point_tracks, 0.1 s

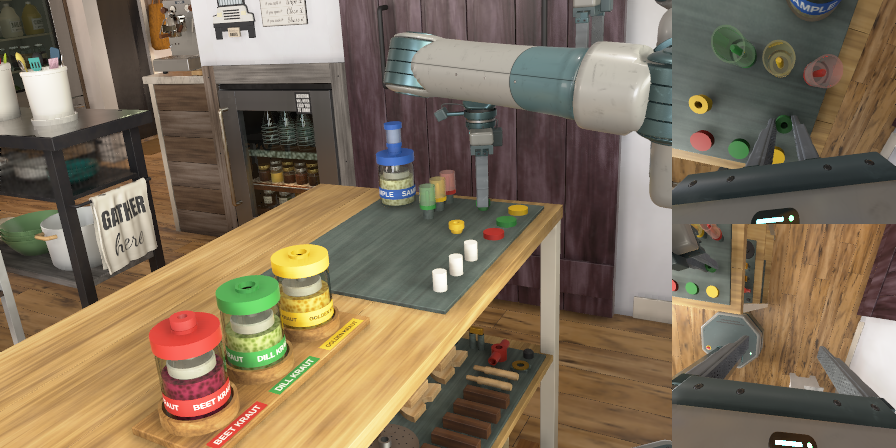R 586 -363 1592, 10 94 34, 53 -34 78, 128. L 328 -56 1541, 9 94 33, 17 -34 92, 28. Base. Camera 532, -10 -94 -34
0: (589.6, 12.2, 1.552)
1: (580.4, 71.3, 1.534)
2: (595.8, 61.3, 1.650)
10: (480.2, 145.7, 1.501)
11: (481.2, 194.6, 1.563)
12: (481.8, 201.4, 1.519)
base: (0.000, 0.000, 0.000)

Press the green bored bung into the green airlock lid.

0: (589.6, 12.3, 1.552)
1: (580.3, 71.4, 1.534)
2: (595.8, 61.3, 1.650)
10: (479.9, 142.0, 1.498)
11: (481.0, 191.8, 1.556)
12: (481.5, 197.2, 1.519)
